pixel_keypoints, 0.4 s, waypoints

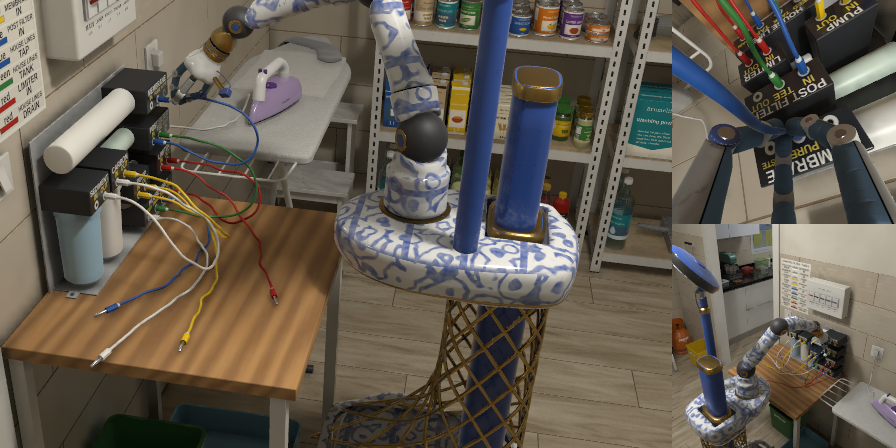R -378 -300 2099, -63 62 46, -74 -30 -61, 3, tips 0 -9 144, 9 5 143, -8 4 144. Base. Camera 1075, 4 -88 -48

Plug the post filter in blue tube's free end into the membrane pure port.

R364259501342316502330307499t500519488i475486481m524487480 B500499500
